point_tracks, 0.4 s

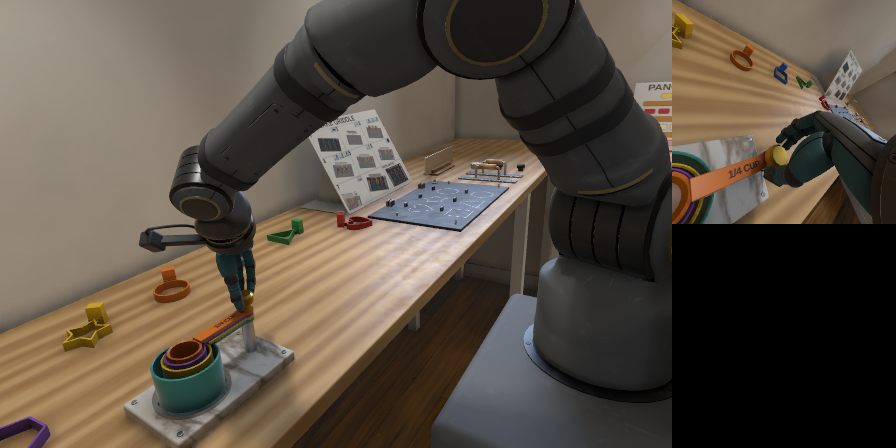R -135 101 612, 8 94 32, 1 -32 95, 34, tips 12 16 104, 20 63 105, 5 63 106. Base. Camera 1254, -7 -94 -33
0: (227.8, 213.8, 0.573)
1: (236.8, 302.9, 0.587)
2: (244.8, 284.8, 0.638)
3: (0.012, 0.016, 0.104)
4: (0.020, 0.063, 0.105)
5: (0.005, 0.063, 0.106)
base: (0.000, 0.000, 0.000)

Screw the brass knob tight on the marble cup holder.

0: (228.1, 214.4, 0.572)
1: (243.3, 302.6, 0.587)
2: (239.0, 286.0, 0.636)
4: (0.020, 0.062, 0.105)
5: (0.005, 0.063, 0.105)
